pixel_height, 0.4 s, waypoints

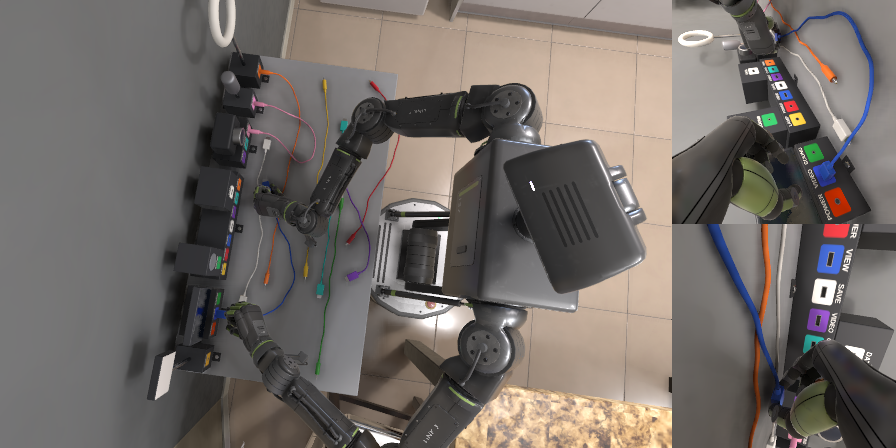R -193 1113 259, -20 59 78, -97 0 -25, 6, tips 15 32 124, 16 63 125, 6 44 69, -9 40 61, -21 40 55. L -259 1021 -97, -81 59 1, -3 -1 -100, 16, tips 15 -25 124, 15 -69 125, 6 -43 73, -10 -40 66, -22 -40 58. Base. Camera 1131, 0 99 14, 100 -1 0

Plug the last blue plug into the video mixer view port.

R265188032500500500494t500505499i500494499m500500497r499501498l500501498 L234317113500489499499t501500500i500500500m500499502r500500500l500501501 B500500500
